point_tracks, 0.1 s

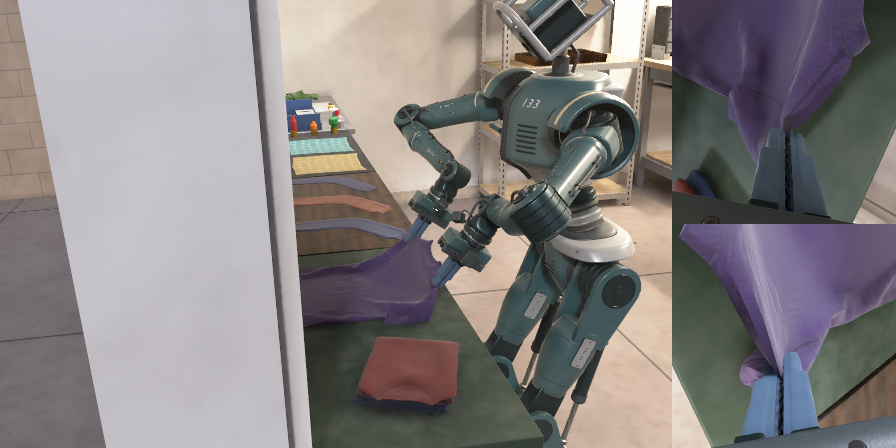R 198 41 1846, -54 81 21, -83 -48 -29, 2. L 235 131 1588, -55 77 33, 83 45 34, 2. Base. Camera 1555, -5 -94 -34
0: (435.3, 201.4, 1.820)
1: (412.8, 240.3, 1.849)
2: (406.0, 236.3, 1.843)
10: (470.2, 240.5, 1.548)
11: (441.7, 282.3, 1.591)
12: (434.2, 278.3, 1.584)
base: (0.000, 0.000, 0.000)

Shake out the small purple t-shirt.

0: (436.0, 202.5, 1.822)
1: (413.4, 241.3, 1.851)
2: (407.4, 237.8, 1.845)
10: (471.2, 241.7, 1.549)
11: (442.7, 283.5, 1.592)
12: (435.7, 279.8, 1.585)
